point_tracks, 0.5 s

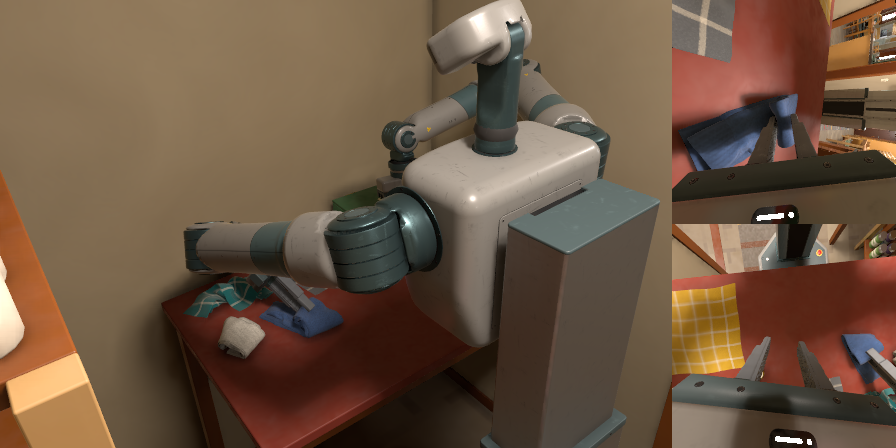R 184 35 1483, 13 93 35, -94 22 -25, 50. L -77 216 1501, 72 69 -6, 47 -55 -69, 26. Base. Camera 980, -7 -86 -50
0: (404.3, 191.7, 1.441)
1: (421.0, 233.8, 1.492)
2: (395.6, 240.1, 1.474)
10: (271.2, 274.9, 1.509)
11: (308.6, 303.9, 1.485)
12: (300.8, 312.0, 1.517)
base: (0.000, 0.000, 0.000)

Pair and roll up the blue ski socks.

0: (404.2, 191.7, 1.441)
1: (420.9, 233.8, 1.491)
2: (395.6, 240.1, 1.474)
10: (264.3, 265.0, 1.501)
11: (299.9, 297.4, 1.488)
12: (290.0, 304.3, 1.521)
